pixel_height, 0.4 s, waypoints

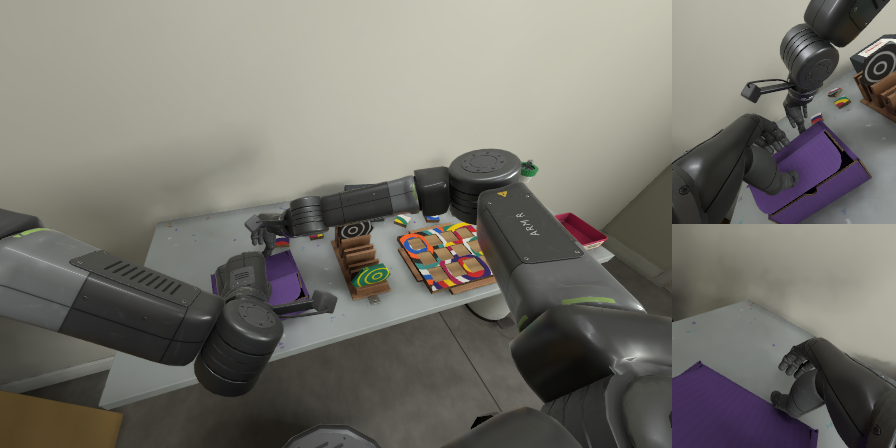R -186 489 426, -38 92 -11, -52 -11 85, 34, tips 15 24 124, 21 73 126, 4 72 125, -12 73 122, -28 75 109. L -139 415 270, -13 93 36, 31 38 -87, 38, tips 14 -19 125, 21 -73 125, 4 -72 125, -13 -73 122, -28 -74 109. Base. Camera 546, 1 69 73, 100 -2 0

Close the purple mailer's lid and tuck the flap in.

R260247056500500500504t501495501i500501500m500499500l500500500 L260285106510500504487t501496500i500500500m500500500r500500500l500500500 B500499500
